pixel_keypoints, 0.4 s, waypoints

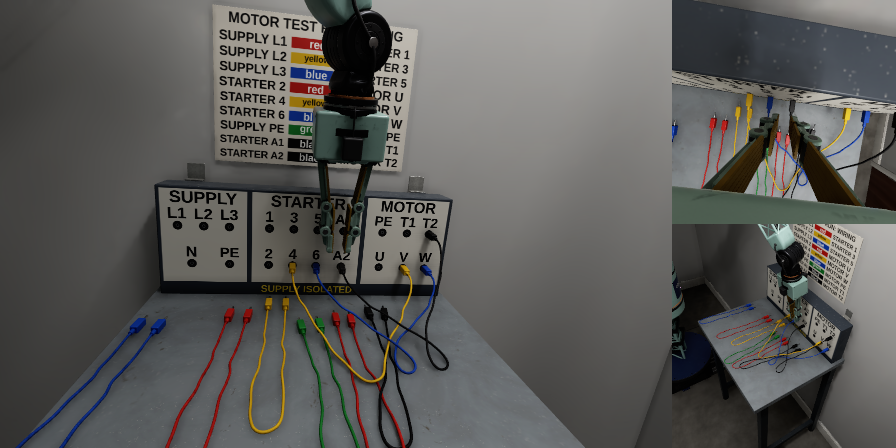R 5 29 658, -8 91 41, 99 2 14, 22. Base. Camera 337, 7 -97 -24

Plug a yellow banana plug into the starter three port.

R444464475431552471453553472 B500500500
